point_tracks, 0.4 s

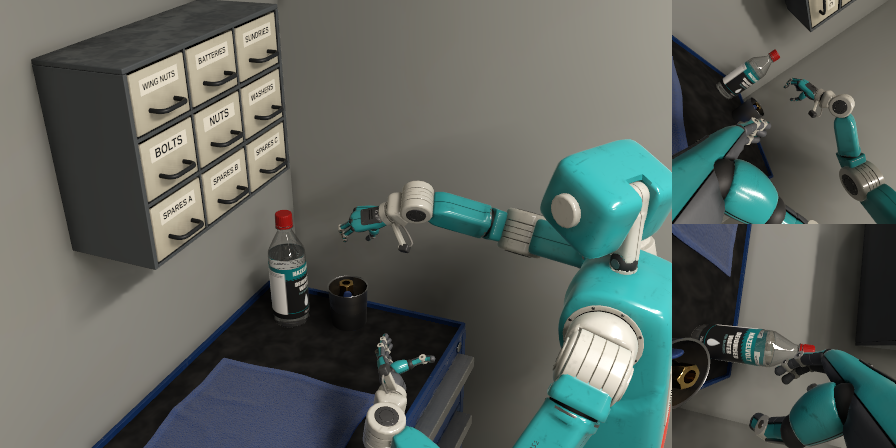R 41 25 1565, -20 43 88, -98 -7 -18, 35, tips 10 8 82, 16 53 83, 4 54 83, -6 27 44, -14 26 40. L 122 193 1294, 71 -60 37, 57 18 -80, 63, tips 10 25 70, 13 -88 70, 2 -88 71, -8 -88 69, -20 -83 54. Camera 945, -4 -89 -46
0: (370.7, 208.4, 1.459)
1: (370.0, 236.9, 1.570)
2: (342.1, 234.9, 1.560)
3: (0.010, 0.008, 0.082)
4: (0.016, 0.053, 0.083)
5: (0.004, 0.054, 0.083)
6: (-0.006, 0.027, 0.044)
7: (-0.014, 0.026, 0.040)
10: (358.8, 394.6, 1.250)
11: (428.4, 351.5, 1.260)
12: (394.8, 336.0, 1.327)
13: (0.010, 0.025, 0.070)
14: (0.013, -0.088, 0.070)
15: (0.002, -0.088, 0.071)
16: (-0.008, -0.088, 0.069)
17: (-0.020, -0.083, 0.054)

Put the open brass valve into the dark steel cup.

done
